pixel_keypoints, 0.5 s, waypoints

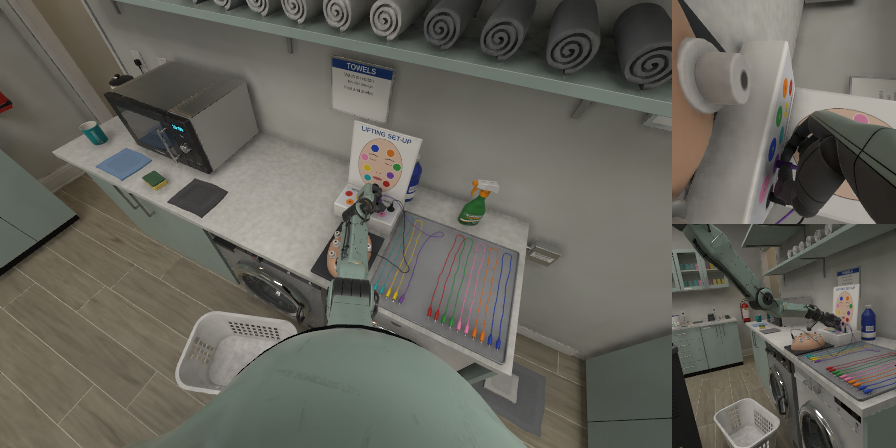R 183 -85 1101, 76 9 64, -36 -76 54, 0, tips 20 45 128, 25 69 132, 8 54 76, -14 51 68. Base. Camera 911, 0 -61 -80

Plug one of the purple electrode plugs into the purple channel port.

R525451468548463468544455475t500494500i499505499m500501500r500501499 B500500500
